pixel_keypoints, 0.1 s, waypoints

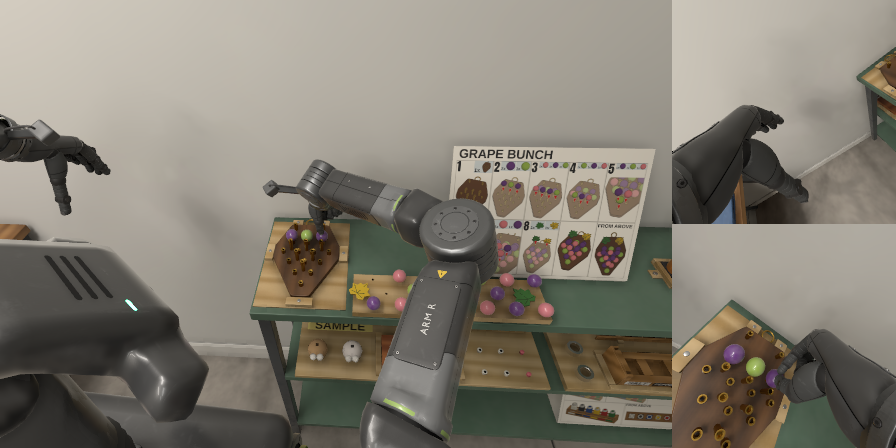R -37 10 915, 2 78 62, 6 -62 78, 0, tips 14 39 123, 17 54 123, 6 44 69, -10 40 61, -21 40 55. L -470 -68 696, 3 72 70, -11 69 -71, 96, tips 15 12 123, 21 -106 124, 4 -106 125, -13 -107 122, -28 -104 102. Base. Camera 714, -2 -72 -70

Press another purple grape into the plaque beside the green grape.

R487436482488506476489493490t500484502i498517503m500500505r500500501l501498503 L215358502232474502268416501 B500500500
